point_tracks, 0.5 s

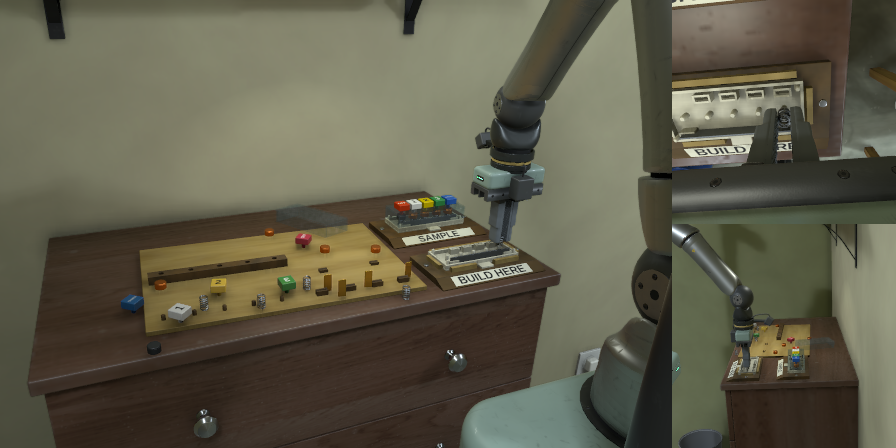R 283 17 978, -2 92 39, 93 -13 35, 11. Base. Camera 433, 2 -92 -38
0: (509.0, 166.1, 0.932)
1: (491.8, 234.2, 0.972)
2: (506.6, 231.8, 0.983)
base: (0.000, 0.000, 0.000)

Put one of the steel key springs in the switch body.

0: (508.2, 172.4, 0.935)
1: (491.8, 239.8, 0.977)
2: (505.2, 237.6, 0.987)
